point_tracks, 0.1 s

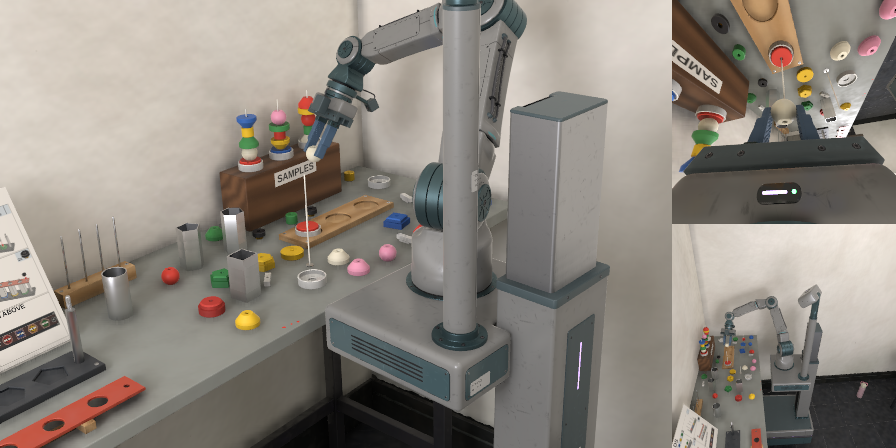R -46 -161 1921, -41 91 5, 54 29 -79, 34. Base. Camera 789, -5 -92 -39
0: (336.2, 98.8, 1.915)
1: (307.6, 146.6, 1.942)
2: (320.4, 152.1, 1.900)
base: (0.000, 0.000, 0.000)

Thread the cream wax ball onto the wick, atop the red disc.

0: (335.3, 99.5, 1.913)
1: (307.8, 147.8, 1.937)
2: (318.3, 152.3, 1.902)
